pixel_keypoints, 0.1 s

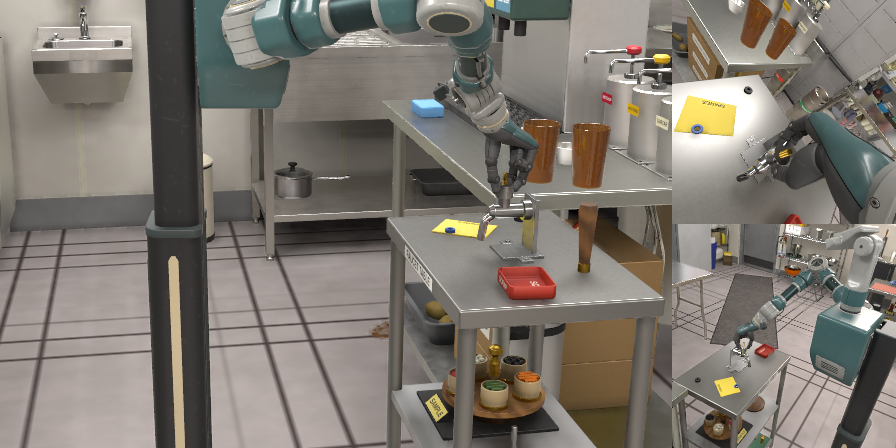R 310 -73 1990, -1 96 29, 79 -17 59, 25, tips 15 26 124, 24 66 125, 6 66 126, -10 43 56, -22 42 51. Base. Camera 652, 1 -96 -30

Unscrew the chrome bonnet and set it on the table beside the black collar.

R671331498661429500673426496t500508498i499497499m500495498r500500500l500500500 B500500500
